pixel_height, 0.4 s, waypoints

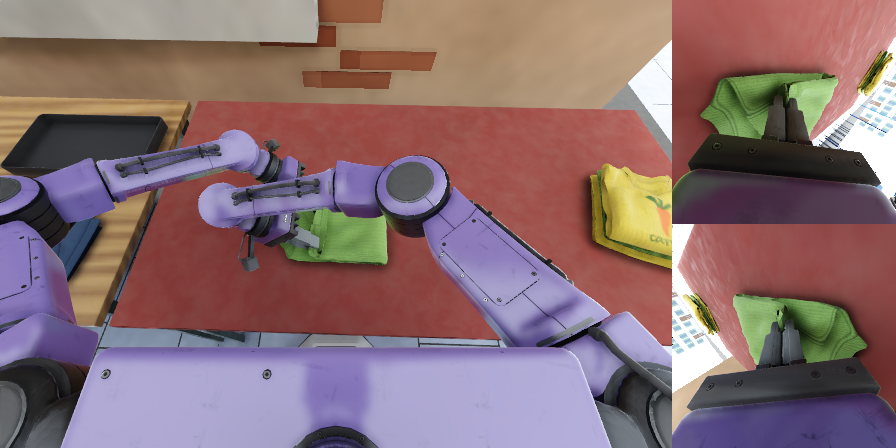R -56 578 259, 71 71 -3, -71 71 2, 6. L -51 575 389, 70 71 -2, 71 -71 -2, 7. Base. Head 0 62. Camera 619, 0 88 47, 100 0 0

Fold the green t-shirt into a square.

R310242039501499499498 L314194043500500499499 B500500500 E499500
